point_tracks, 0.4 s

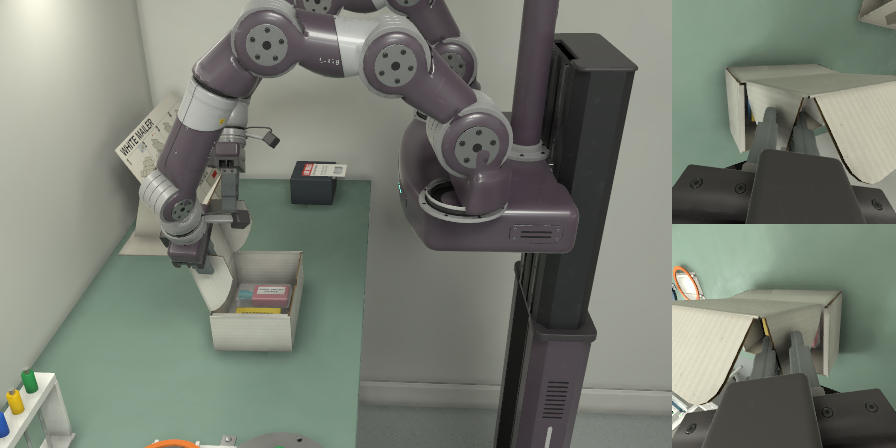R -214 -37 1334, 0 100 -5, 0 5 100, 16. L -226 65 1152, 7 48 87, 9 -88 47, 18. Base. Camera 1650, -2 -88 -48
0: (229.4, 145.7, 1.340)
1: (227.6, 204.1, 1.316)
2: (230.5, 205.6, 1.352)
10: (186.5, 227.8, 1.047)
11: (207.1, 250.8, 1.161)
12: (203.1, 270.3, 1.143)
base: (0.000, 0.000, 0.000)

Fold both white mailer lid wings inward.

0: (228.9, 147.3, 1.338)
1: (226.4, 205.6, 1.313)
2: (231.1, 207.1, 1.346)
10: (186.1, 226.5, 1.051)
11: (206.1, 249.3, 1.165)
12: (204.5, 268.0, 1.148)
